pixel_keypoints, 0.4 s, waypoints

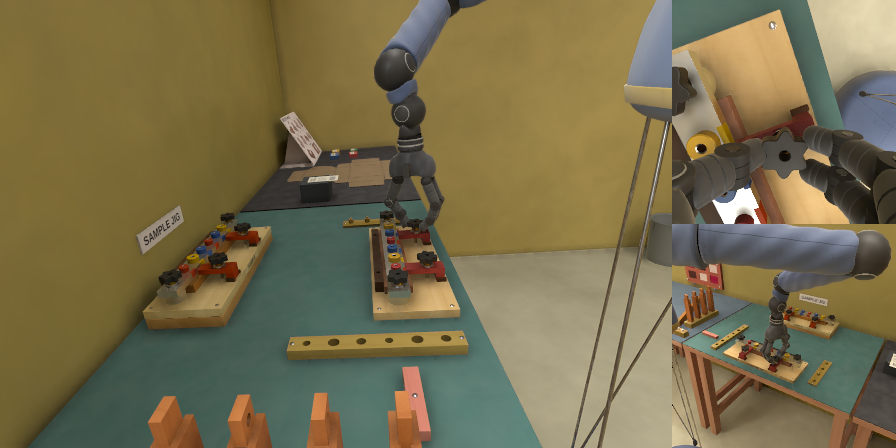R 198 -10 939, 13 93 35, 88 5 -46, 27, tips 0 -25 176, 15 25 178, -15 24 178. Camera 426, -9 -93 -36

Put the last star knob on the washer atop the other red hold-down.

R575423501567492504588494497t500496500i500504500m500504500
